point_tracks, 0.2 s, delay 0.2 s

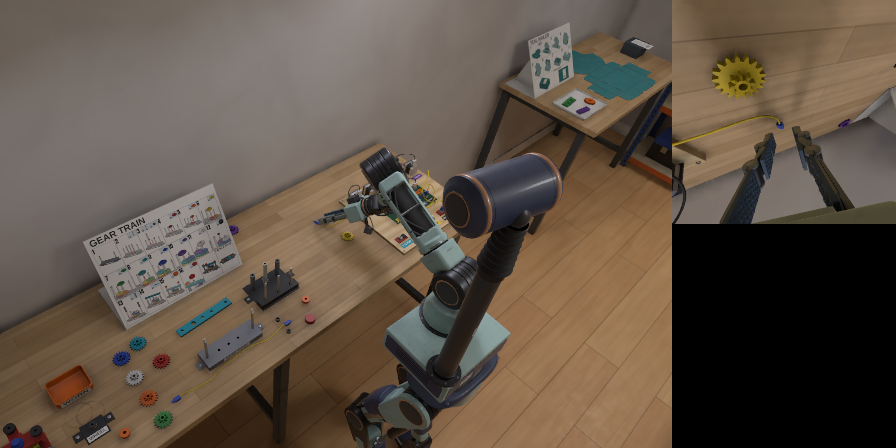R -34 -22 1902, -76 20 62, -51 41 -75, 32. Base. Camera 1384, 9 -70 -71
0: (351.1, 210.1, 1.828)
1: (329.4, 214.2, 1.922)
2: (322.0, 219.9, 1.883)
base: (0.000, 0.000, 0.000)

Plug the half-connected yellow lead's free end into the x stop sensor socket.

0: (346.4, 210.0, 1.858)
1: (324.2, 215.6, 1.947)
2: (317.1, 220.3, 1.905)
